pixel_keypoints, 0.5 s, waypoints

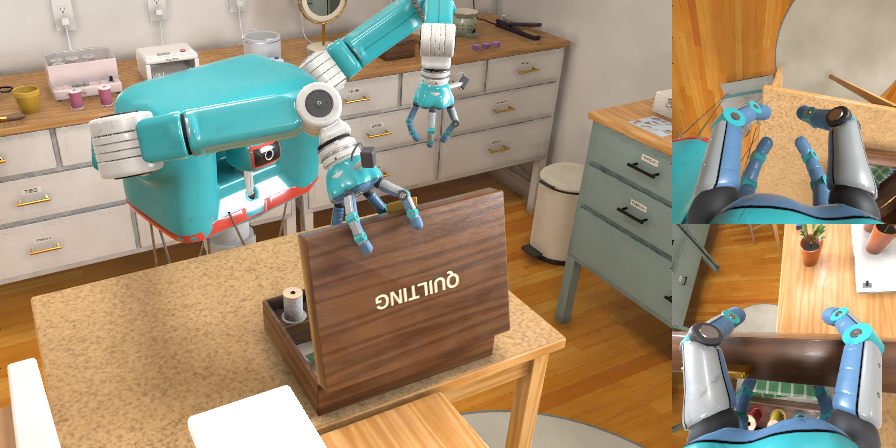R 66 23 1015, 43 90 -8, -80 42 42, 105, tips 0 -59 123, 59 0 123, 0 59 123, -59 0 123. L 209 -192 1534, 0 87 50, 99 8 -14, 42, tips 0 27 123, 28 0 124, 0 -28 123, -28 0 124. Base. Camera 794, 0 -87 -50

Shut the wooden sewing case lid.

R482408595541483587482531585t500500500i500500500m500500500r500500500 L597290500605370500580367500t500499500i501500500m500500500r499500500 B500500500
